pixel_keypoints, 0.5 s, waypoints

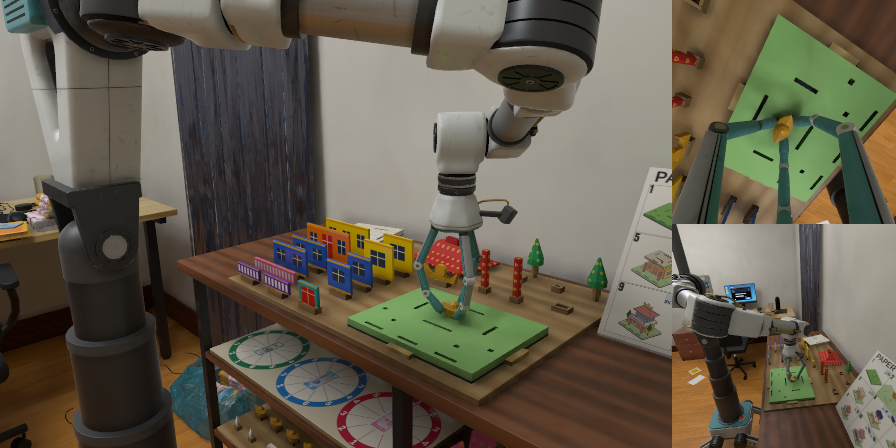R 200 144 923, 3 96 27, -76 20 -62, 27, tips 0 -19 199, 18 10 199, -17 10 199. Base. Camera 432, -4 -97 -26

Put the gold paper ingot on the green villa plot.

R617529501624622503605635500t500497500i503502500m497502500
